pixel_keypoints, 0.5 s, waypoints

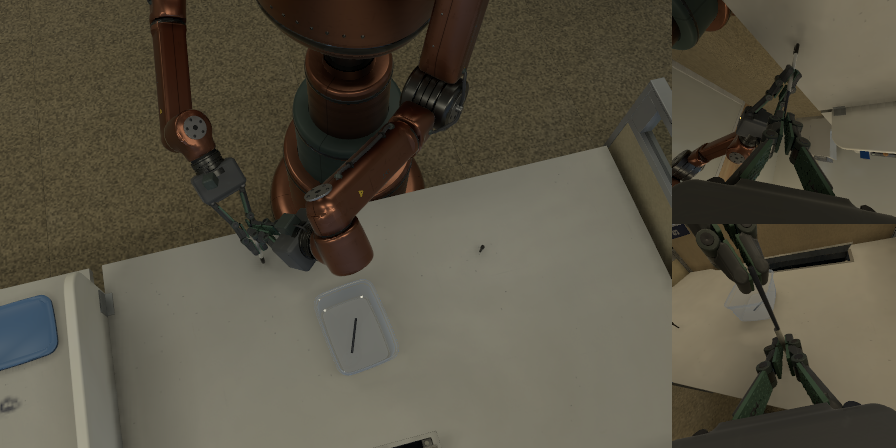R -165 41 1334, 48 85 24, -83 52 -21, 7. L -147 13 1226, -61 -9 79, -55 77 -33, 4. Camera 1338, -1 -39 -92

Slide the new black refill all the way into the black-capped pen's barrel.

R390453499423524498416531499 L457515494419512495425500494
